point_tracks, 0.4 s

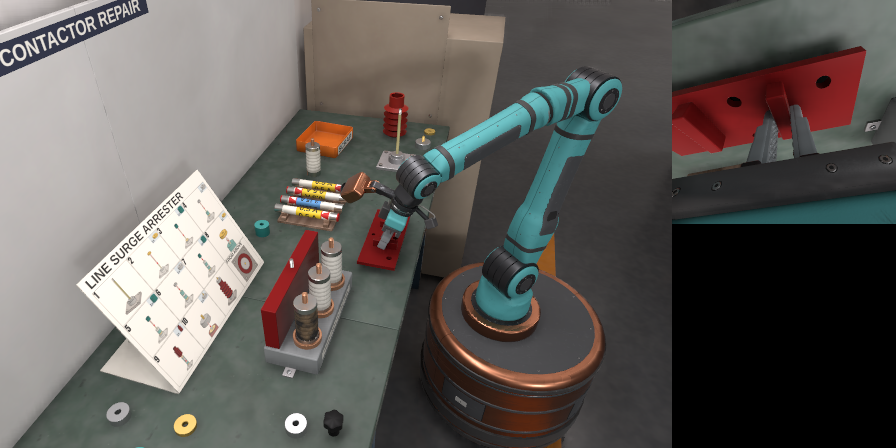R 127 47 1331, -31 71 63, -28 57 -78, 16. Camera 878, -1 -80 -60
0: (400.1, 207.9, 1.255)
1: (383.9, 236.7, 1.344)
2: (381.1, 244.6, 1.317)

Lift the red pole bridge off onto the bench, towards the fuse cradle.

0: (399.7, 213.4, 1.265)
1: (383.1, 242.9, 1.350)
2: (381.5, 247.5, 1.334)
